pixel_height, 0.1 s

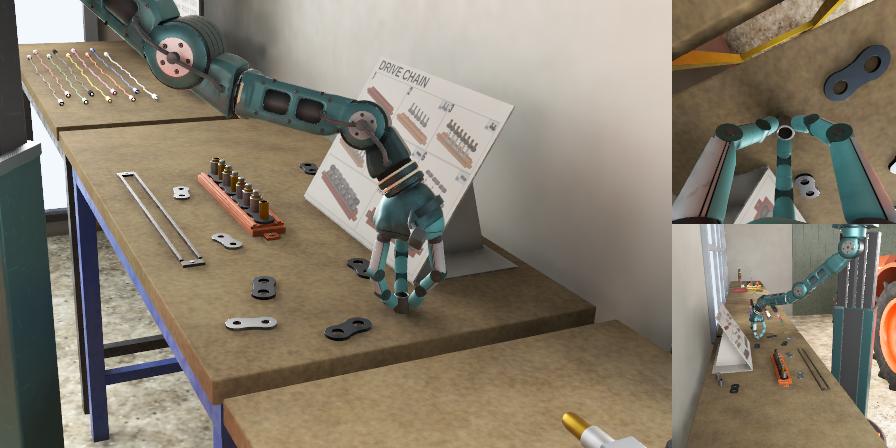R 114 524 1120, 0 100 0, -89 0 46, 19, tips 0 -17 153, 16 10 153, -16 9 153. Base. Camera 551, 1 35 94, 100 -4 0

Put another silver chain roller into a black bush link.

R402293026500500500484t500509495i489494494m510494494 B500500500
